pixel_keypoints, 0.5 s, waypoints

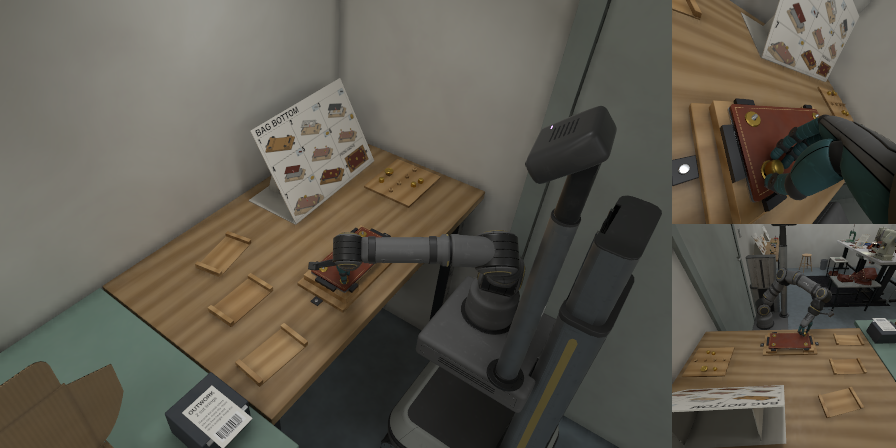R 20 130 1307, -1 76 65, 8 -64 76, 15, tips 11 25 105, 21 53 105, 4 53 104. Base. Camera 1006, 1 -76 -65

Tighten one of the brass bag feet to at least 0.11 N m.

R508524500513583502500570498t501497500i500503500m501502500 B500500500
